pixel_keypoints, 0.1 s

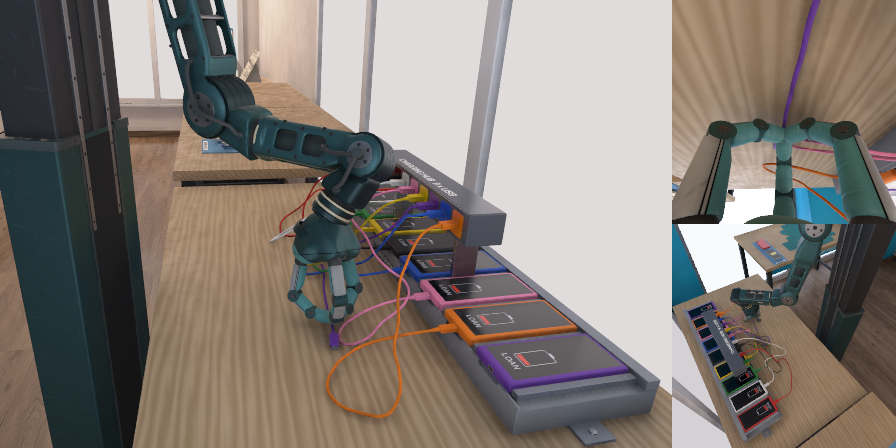R -5 143 742, 8 100 5, 97 -6 -25, 0, tips 0 -8 137, 7 4 137, -5 3 137. Base. Camera 412, 4 -93 -36

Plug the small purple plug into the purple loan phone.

R483529469481655469498655467t500505496i493496495m505497495 B500500500
